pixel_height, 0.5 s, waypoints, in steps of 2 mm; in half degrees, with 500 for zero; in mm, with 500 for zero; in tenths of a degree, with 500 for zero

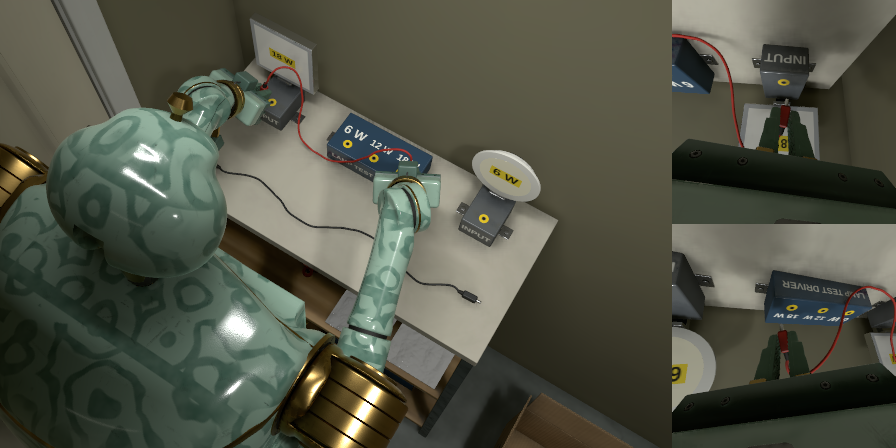R 132 1187 656, 13 70 70, -99 8 11, 12. L -144 1189 836, 37 70 61, -78 -12 61, 12. Base. Camera 2166, 0 91 42, 100 0 0

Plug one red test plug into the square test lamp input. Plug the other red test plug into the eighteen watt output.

R401166479517511507488 L267091478504486481489 B500500500
